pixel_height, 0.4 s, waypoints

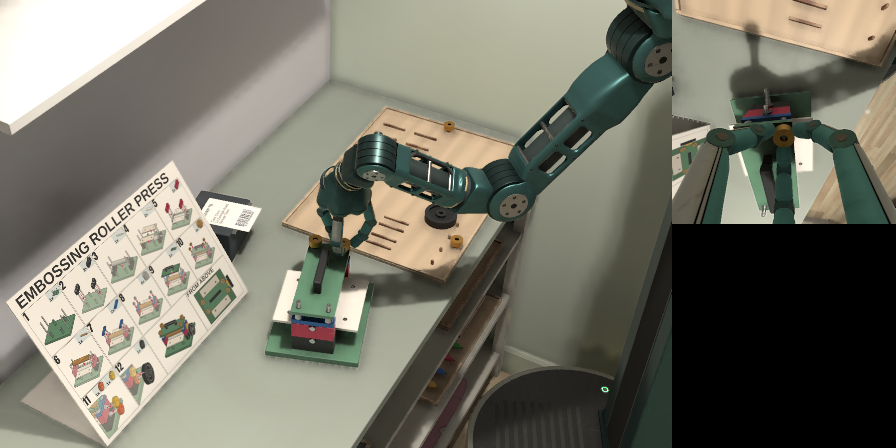R 27 1168 1320, 0 100 0, 70 0 -71, 24, tips 0 -21 152, 18 10 152, -16 9 152. Base. Camera 1303, 1 65 76, 100 -1 0

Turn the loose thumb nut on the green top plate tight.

R343241135500419500481t500514494i482490491m517490490 B500500500
